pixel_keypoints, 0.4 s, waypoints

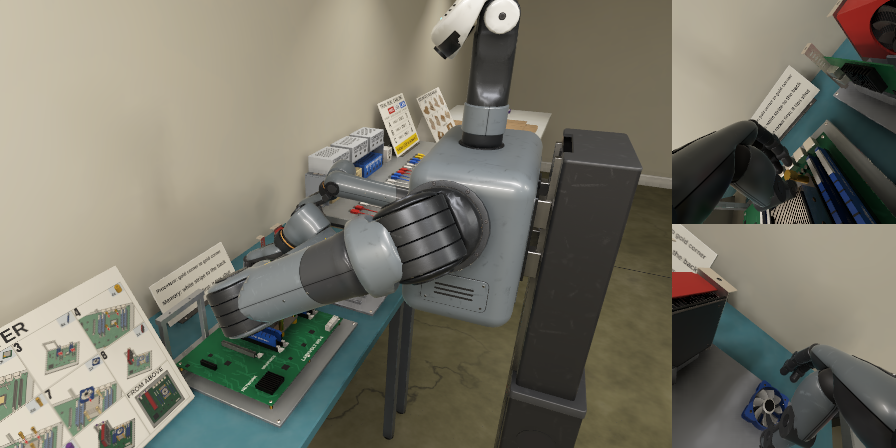R -83 16 1481, 0 91 42, -89 -19 41, 76, tips 17 0 123, 28 93 125, 6 93 125, -13 41 67. L -180 157 1122, -16 97 20, 91 22 -35, 18, tips 17 -29 123, 25 -64 125, 6 -64 125, -13 -41 66. Base. Camera 702, 0 -90 -43

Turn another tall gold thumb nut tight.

R472453500487511498459501501t500500501i500500500m500500500 L431522509434597503417592498t500500500i500500500m500500500r500500500 B500500500
